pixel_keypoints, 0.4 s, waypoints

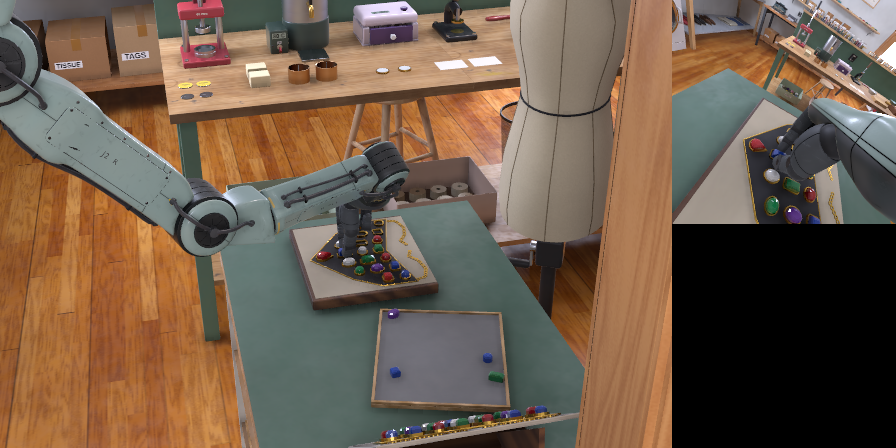R 19 42 1836, -10 87 49, -17 -50 85, 0, tips 20 43 149, 21 70 150, 8 53 84, -13 49 75. Camera 993, -3 -87 -49

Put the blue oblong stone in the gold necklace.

R515450501510538499508527502t500503499i500498499m500500501r500500500
